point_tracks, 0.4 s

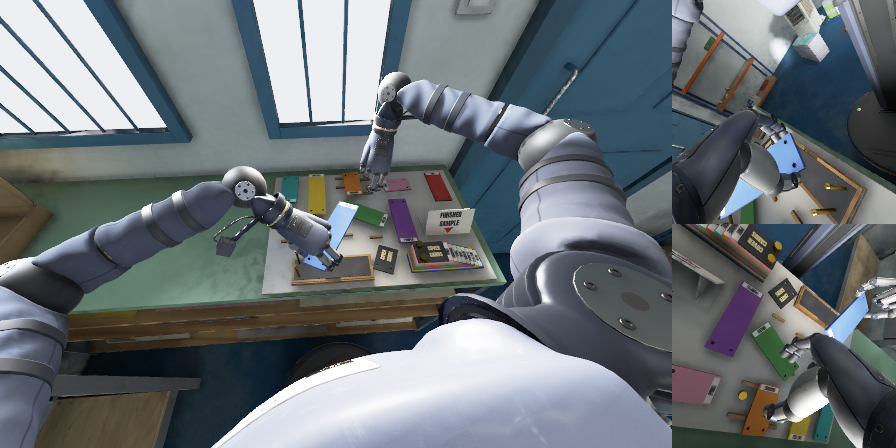R 116 -147 660, -7 19 98, -15 97 -20, 73, tips 15 2 125, 24 91 126, 6 91 126, -10 40 66, -21 39 60. L -43 80 513, 15 51 85, -90 -29 33, 52, tips 15 -14 124, 24 -80 126, 6 -80 125, -10 -43 56, -22 -42 51. Base. Head -23 55. Camera 597, 0 -58 -82
0: (386.0, 152.5, 0.542)
1: (376.0, 158.6, 0.669)
2: (372.4, 187.8, 0.650)
3: (0.015, 0.002, 0.125)
4: (0.024, 0.091, 0.126)
5: (0.006, 0.091, 0.126)
6: (-0.010, 0.040, 0.066)
7: (-0.021, 0.039, 0.060)
10: (302.3, 232.9, 0.412)
11: (303.1, 252.6, 0.525)
12: (330.4, 263.3, 0.501)
13: (0.015, -0.014, 0.124)
14: (0.024, -0.080, 0.126)
15: (0.006, -0.080, 0.125)
16: (-0.010, -0.043, 0.056)
17: (-0.022, -0.042, 0.051)
base: (0.000, 0.000, 0.000)
head: (-0.399, 0.958)

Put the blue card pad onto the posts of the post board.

0: (386.1, 152.5, 0.542)
1: (376.1, 158.6, 0.669)
2: (372.5, 187.8, 0.650)
6: (-0.010, 0.040, 0.065)
7: (-0.021, 0.039, 0.059)
10: (287.1, 231.2, 0.416)
11: (299.8, 247.4, 0.532)
12: (312.2, 265.4, 0.502)
13: (0.018, -0.050, 0.114)
14: (0.023, -0.061, 0.123)
15: (0.005, -0.062, 0.120)
17: (-0.021, -0.041, 0.052)
base: (0.000, 0.000, -0.001)
